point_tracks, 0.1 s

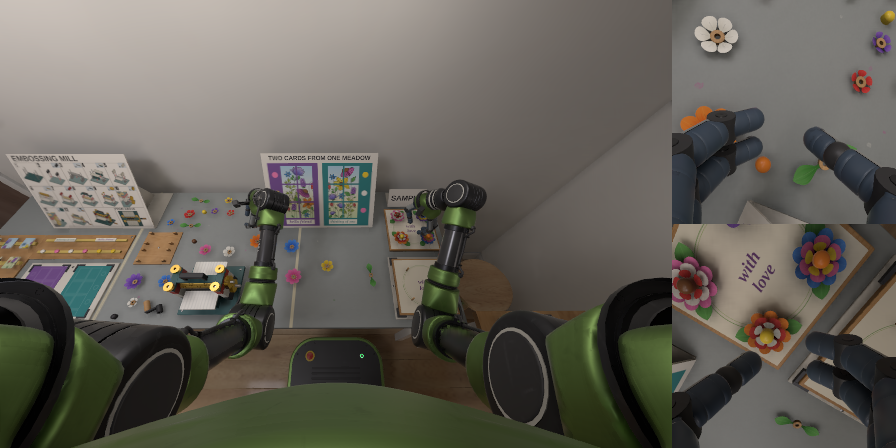R 284 4 791, 0 54 84, 65 64 -41, 31, tips 0 -25 145, 12 24 147, -12 23 146. L -335 -21 861, -54 48 69, -34 -88 34, 28, tips 0 23 145, 12 -22 146, -12 -22 146. Base. Head 0 57. Camera 801, 0 -54 -84
0: (427.1, 203.3, 0.690)
1: (409.7, 219.4, 0.802)
2: (421.2, 228.8, 0.781)
3: (0.000, -0.025, 0.145)
4: (0.012, 0.024, 0.147)
5: (-0.012, 0.023, 0.146)
10: (257.3, 200.4, 0.778)
11: (246.6, 212.1, 0.869)
12: (249.2, 223.0, 0.853)
13: (0.000, 0.023, 0.145)
14: (0.012, -0.022, 0.146)
15: (-0.012, -0.022, 0.146)
base: (0.000, 0.000, 0.000)
head: (0.000, 1.000)

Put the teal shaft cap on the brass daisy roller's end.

0: (427.0, 203.3, 0.690)
1: (409.7, 219.4, 0.802)
2: (421.2, 228.8, 0.781)
4: (0.012, 0.024, 0.146)
5: (-0.012, 0.024, 0.146)
10: (245.4, 179.2, 0.809)
11: (247.1, 195.0, 0.917)
12: (250.7, 204.4, 0.897)
13: (0.000, 0.024, 0.146)
14: (0.012, -0.023, 0.146)
15: (-0.012, -0.023, 0.146)
